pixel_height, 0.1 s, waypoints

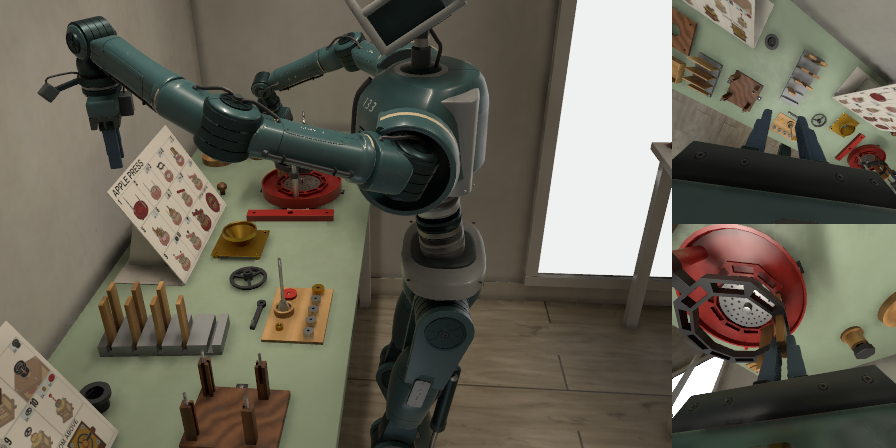R -203 809 1902, 13 95 28, -91 0 40, 9. L -406 477 1074, -1 100 0, -22 0 97, 34. Base. Camera 973, -2 51 86, 100 4 0

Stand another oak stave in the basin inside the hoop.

R279142157500502500491 L116155496499500501500 B500500500
